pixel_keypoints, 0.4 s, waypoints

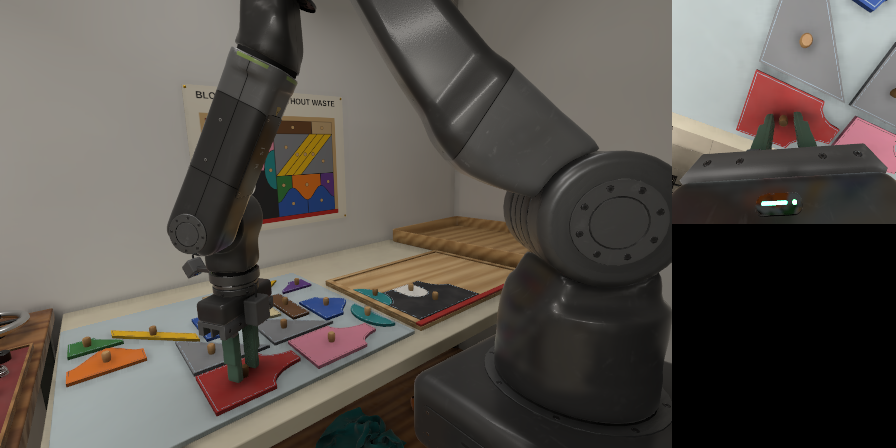R -139 213 519, 4 98 18, 40 -18 90, 28. Base. Camera 1128, -4 -98 -18

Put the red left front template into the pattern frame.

R400598501404716525412706477
